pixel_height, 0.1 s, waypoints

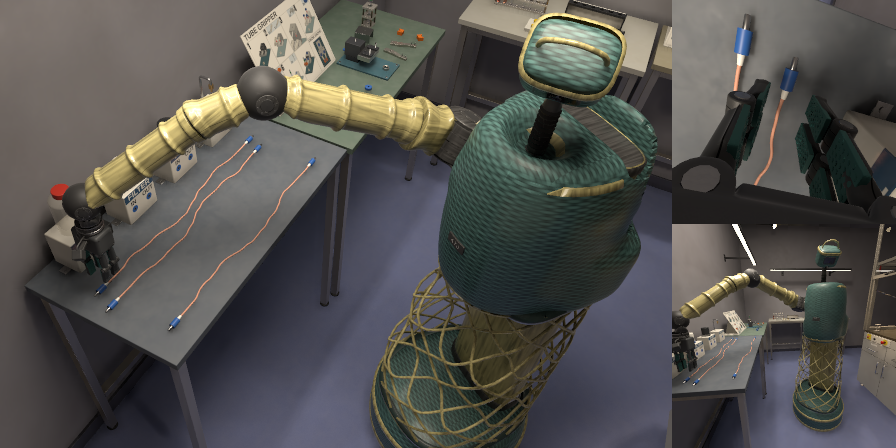R -527 1228 959, -3 100 -3, -89 -1 45, 38. Camera 1298, 4 73 68, 100 -5 0

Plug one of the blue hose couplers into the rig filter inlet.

R104273049500500500495
